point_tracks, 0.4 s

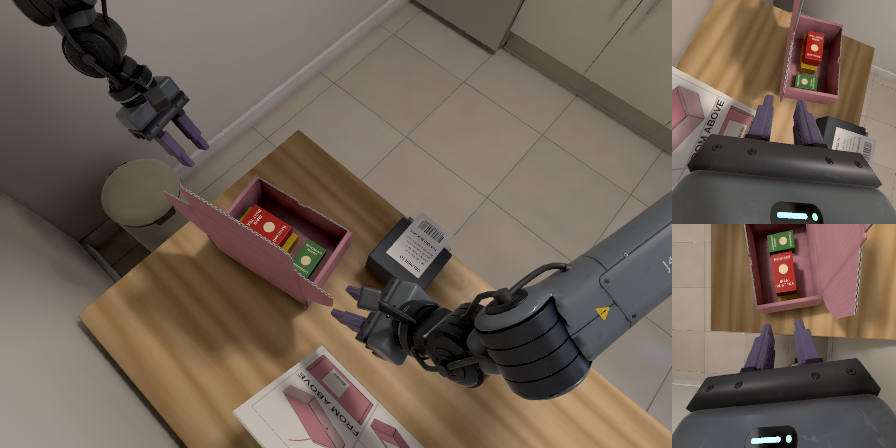R -249 -126 725, 40 59 70, -52 78 -35, 30. L 20 121 616, -59 -4 81, 53 -77 35, 30. Base. Camera 1595, 3 -40 -92
0: (141.4, 95.1, 0.641)
1: (200.8, 140.3, 0.734)
2: (182.4, 160.9, 0.716)
10: (407.8, 323.7, 0.519)
11: (357.4, 290.6, 0.624)
12: (339.6, 319.1, 0.607)
base: (0.000, 0.000, 0.000)

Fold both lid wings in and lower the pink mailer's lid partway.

0: (82.3, 81.8, 0.615)
1: (152.9, 130.9, 0.704)
2: (132.2, 152.1, 0.687)
10: (407.6, 323.8, 0.518)
11: (357.2, 290.6, 0.624)
12: (339.4, 319.1, 0.607)
